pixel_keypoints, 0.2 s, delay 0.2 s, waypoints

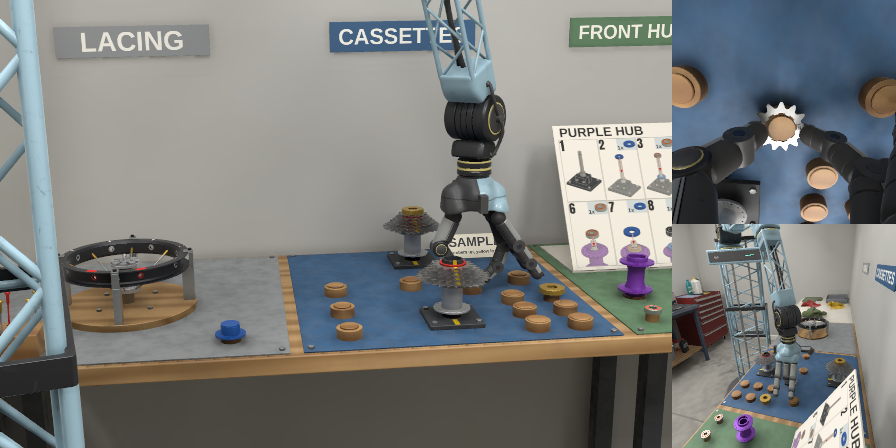R 245 85 1537, 2 97 24, 99 -5 12, 31, tips 0 -28 175, 30 111 168, 0 26 178, -30 110 169. Base. Camera 489, -2 -97 -24

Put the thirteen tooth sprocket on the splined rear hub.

R635471499624569500644568499t500511496i500495503m500481493r500499501 B500500500
